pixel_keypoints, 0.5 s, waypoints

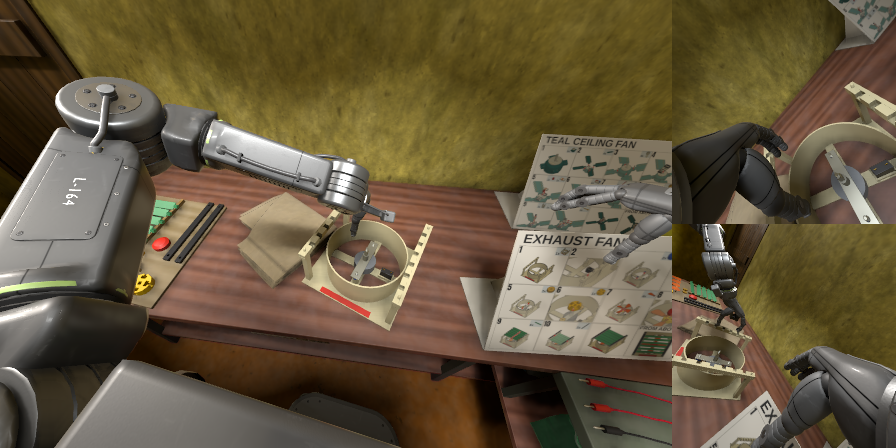R 386 10 366, -25 50 83, -45 -82 35, 81, tips 13 -10 103, 18 89 104, 3 90 105, -11 90 102, -24 88 86. L 52 -8 555, -1 65 76, -32 72 -62, 62, tips 13 -2 105, 20 -77 105, 5 -77 106, -8 -34 55, -18 -33 50. Base. Head 14 49. Camera 1415, 0 -66 -75

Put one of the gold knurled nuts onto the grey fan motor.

R860433500774550500720470500 L428445561437523545439482554t500504500i500497500m500496500r500500500l500500499 B500500500
